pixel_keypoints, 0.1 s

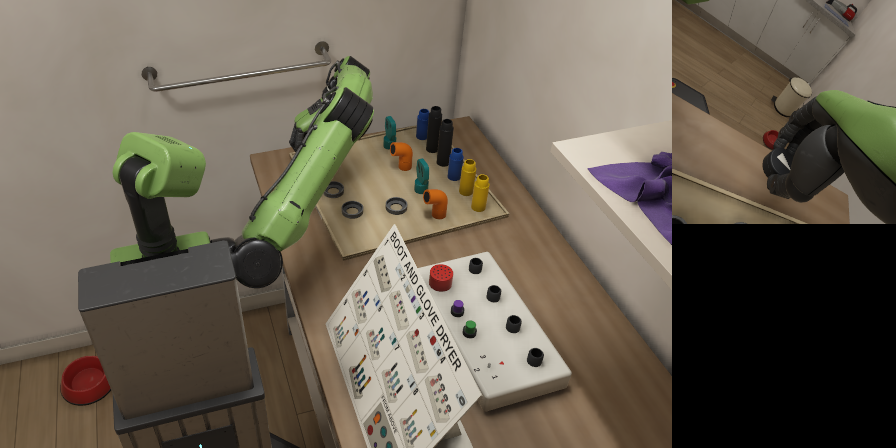R -60 -180 1721, 0 77 64, -97 16 -19, 26, tips 15 26 124, 24 67 125, 7 67 125, -10 43 56. Base. Camera 1187, -2 -75 -67

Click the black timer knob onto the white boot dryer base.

R474330500481390499469393501t501513497i499493498m500493498r500500500 B500500497
